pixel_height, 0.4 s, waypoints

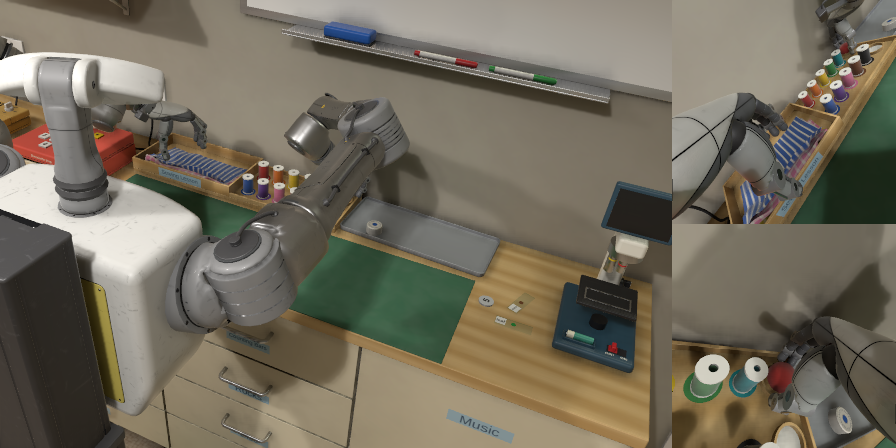R 72 813 1339, 7 100 5, 83 -9 54, 49, tips 13 18 134, 25 83 136, 6 83 135, -11 84 131. L -325 733 1368, 11 99 9, -78 14 -61, 77, tips 11 -4 134, 25 -97 135, 6 -98 135, -12 -98 131. Base. Camera 851, 4 56 83, 100 -7 0

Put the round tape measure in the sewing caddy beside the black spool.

R344182072500500500499t500500500i500499500m501500500r500500500 L183148118500499500499t500499499i500500500m500501500r500501500 B500499500
